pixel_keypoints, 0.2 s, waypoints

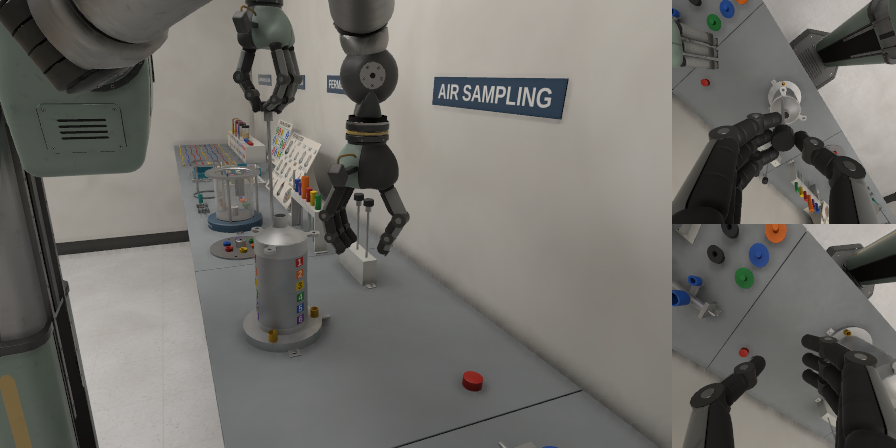R 42 25 651, -1 95 32, -91 -14 39, 42, tips 0 -31 145, 23 29 147, 0 29 147, -23 28 146. L -117 -207 744, -2 95 32, -94 -13 31, 22, tips 0 20 145, 23 -11 145, 0 -20 147, -23 -12 145. Base. Camera 527, 2 -95 -32

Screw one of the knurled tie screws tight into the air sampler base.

R529404500548529499507519501t500500500i500500500m500500500r500500500 L429215506424328502438328509t500493498i500501500m500511496r500501500 B500500500
